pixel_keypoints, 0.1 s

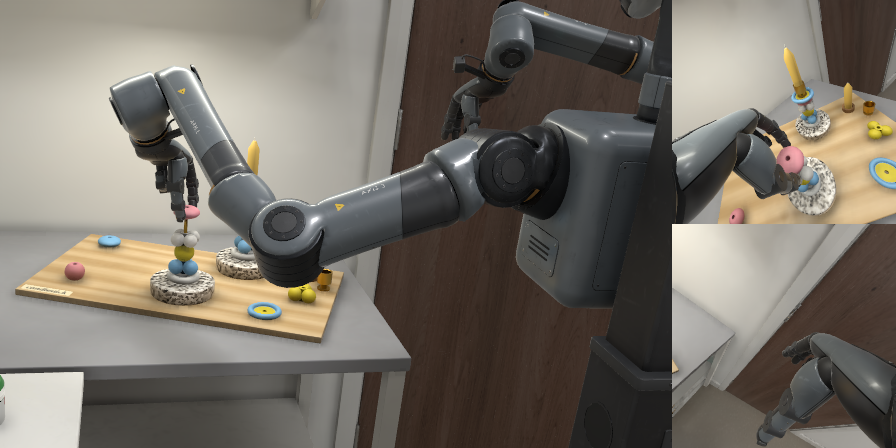R 239 -158 1507, -11 94 31, -22 -33 92, 96, tips 17 -13 122, 29 106 123, 6 107 125, -18 107 121. L -255 -28 1335, 10 95 28, -3 29 -96, 24, tips 17 -18 124, 26 -72 125, 6 -45 64, -14 -42 56. Base. Camera 1382, 11 -94 -31

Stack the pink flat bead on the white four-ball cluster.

R634280500t500500500 L338373502347481507351474496t502489499i499509499m500500500r500500500 B500500500
